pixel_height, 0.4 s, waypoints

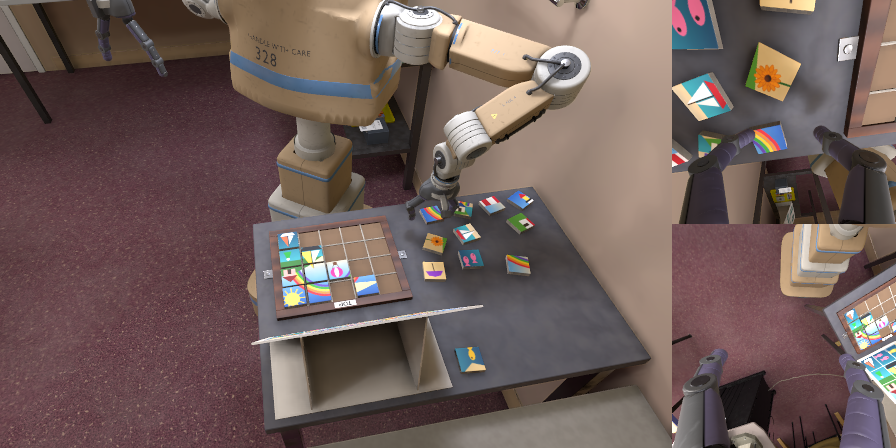R -416 425 814, 0 100 0, 90 0 -44, 126, tips 0 -74 146, 0 74 147. L 230 809 736, -5 98 17, -100 -4 -8, 68, tips 0 43 146, 0 -42 147. Base. Camera 860, -1 75 66, 100 1 0

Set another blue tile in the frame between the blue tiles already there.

R132061434 L432208035504480496501t500501500i500500500 B500500500
